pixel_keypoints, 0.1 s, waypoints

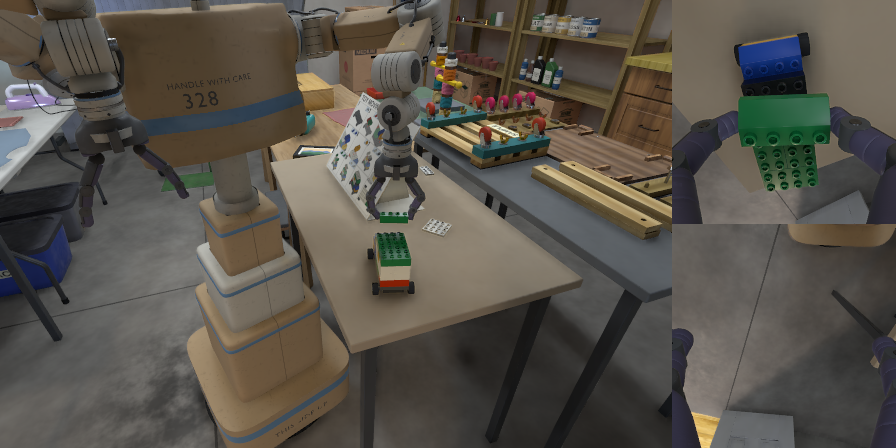R -326 -33 620, 3 84 54, 82 -33 46, 126, tips 0 -74 146, 0 74 147. L 132 -23 864, 4 84 54, 99 3 -11, 57, tips 0 37 145, 0 -36 146. Base. Camera 604, -3 -84 -54

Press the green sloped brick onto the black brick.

R276362500252490500347450500i500500500 L555420510566491515539492506t500468490i500546482 B500500500
